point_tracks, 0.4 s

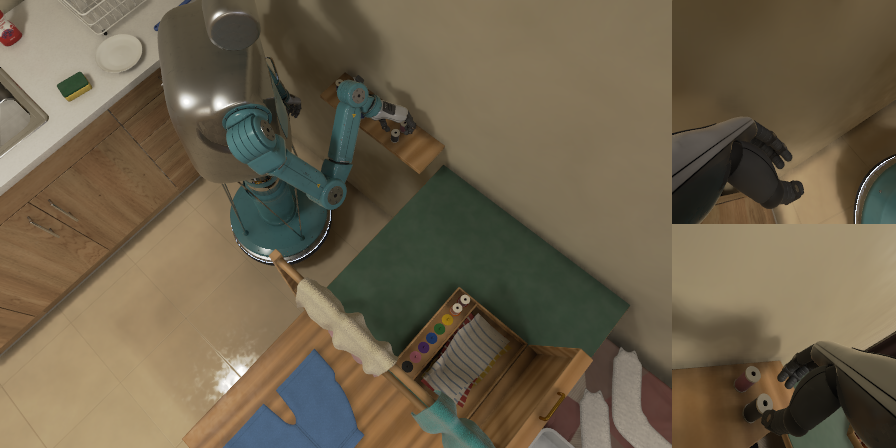R 187 -293 1443, 20 36 91, 97 6 -23, 43, tips 15 18 124, 21 76 125, 4 76 125. L -190 -457 2014, -15 58 80, -57 61 -55, 30, tips 15 -24 124, 21 -69 125, 4 -69 125. Base. Camera 2226, -6 -35 -94
0: (392.7, 104.3, 1.334)
1: (385.8, 127.4, 1.450)
2: (406.3, 127.6, 1.436)
3: (0.015, 0.018, 0.124)
4: (0.021, 0.076, 0.125)
5: (0.004, 0.076, 0.125)
10: (292.8, 93.7, 1.919)
11: (286.9, 119.1, 2.001)
12: (294.2, 113.5, 2.028)
13: (0.015, -0.024, 0.124)
14: (0.021, -0.069, 0.125)
15: (0.004, -0.069, 0.125)
base: (0.000, 0.000, 0.000)

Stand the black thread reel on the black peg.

0: (391.7, 103.1, 1.336)
1: (385.0, 126.2, 1.453)
2: (405.3, 126.4, 1.438)
3: (0.016, 0.018, 0.124)
4: (0.021, 0.075, 0.125)
10: (292.8, 93.7, 1.919)
11: (286.9, 119.0, 2.001)
12: (294.1, 113.4, 2.028)
